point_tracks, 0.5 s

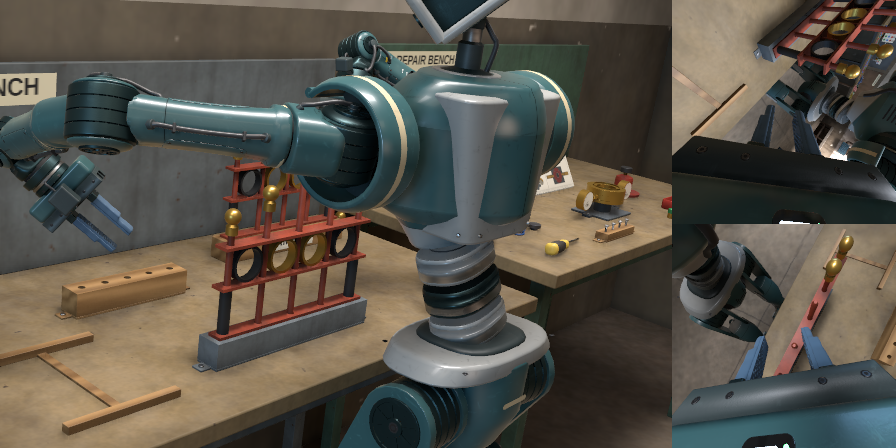R 14 -126 1638, -14 94 -32, -99 -14 3, 48. L -335 17 1406, 70 66 28, 71 -70 -12, 26. Base. Camera 700, 12 -95 -29
0: (351.5, 91.9, 1.676)
1: (361.5, 154.5, 1.637)
2: (323.8, 149.5, 1.639)
10: (54.3, 181.7, 1.372)
11: (126.1, 223.8, 1.403)
12: (105.6, 244.9, 1.408)
base: (0.000, 0.000, 0.000)

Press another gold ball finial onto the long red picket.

0: (381.1, 120.5, 1.768)
1: (395.9, 180.4, 1.733)
2: (360.3, 176.9, 1.728)
10: (54.3, 181.6, 1.372)
11: (126.1, 223.8, 1.403)
12: (105.5, 244.9, 1.408)
